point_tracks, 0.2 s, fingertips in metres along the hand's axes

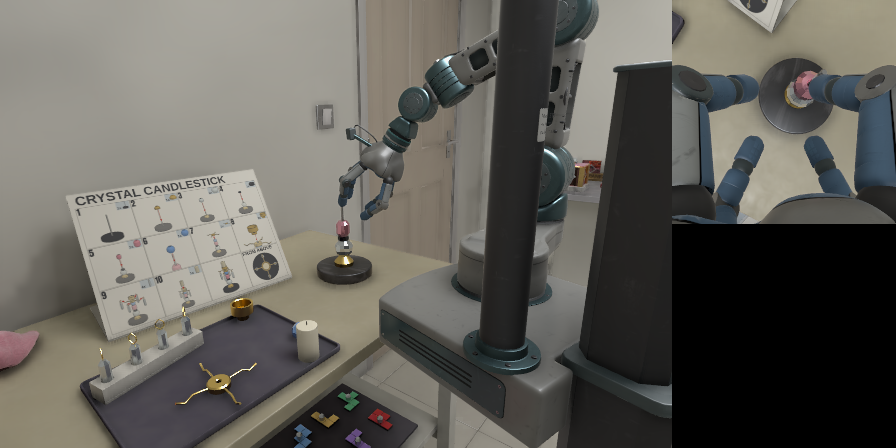R 51 -50 961, -47 78 42, 77 13 63, 64, tips 0 -42 157, 42 0 157, 0 41 157, -41 0 157. Base. Camera 421, -4 -96 -28
0: (382.7, 160.0, 0.911)
1: (343.1, 199.2, 0.934)
2: (369.0, 205.0, 0.987)
3 thumb: (0.000, -0.042, 0.157)
4 index: (0.042, 0.000, 0.157)
5 middle: (0.000, 0.041, 0.157)
6 ring: (-0.041, 0.000, 0.157)
base: (0.000, 0.000, 0.000)

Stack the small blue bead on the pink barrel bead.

0: (374.7, 165.1, 0.876)
1: (337.0, 209.5, 0.887)
2: (361.6, 212.6, 0.948)
3 thumb: (0.000, -0.042, 0.158)
4 index: (0.042, 0.000, 0.158)
5 middle: (0.000, 0.042, 0.157)
6 ring: (-0.042, 0.000, 0.157)
